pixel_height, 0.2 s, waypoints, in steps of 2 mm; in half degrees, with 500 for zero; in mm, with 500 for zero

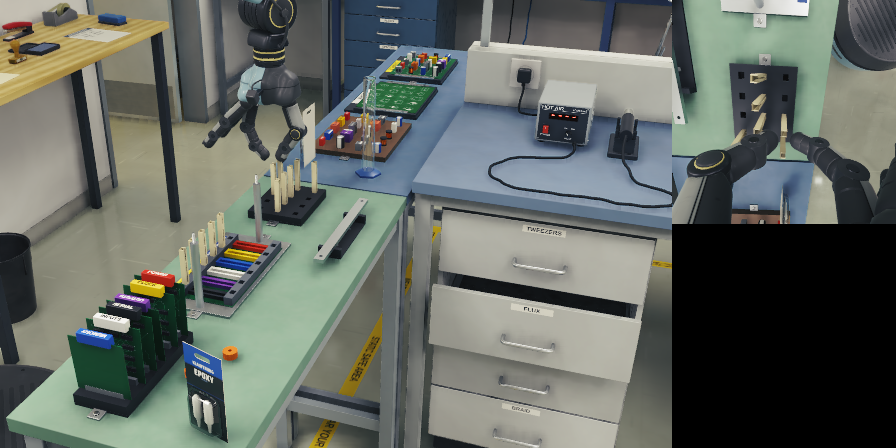R -127 612 1500, -1 100 -1, -94 0 33, 13, tips 0 -19 175, 30 124 157, 0 17 178, -30 125 157. Camera 1470, 0 46 89, 100 0 0

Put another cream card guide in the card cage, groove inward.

R272157421500500499500t500500500i500500500m500501500r500500500
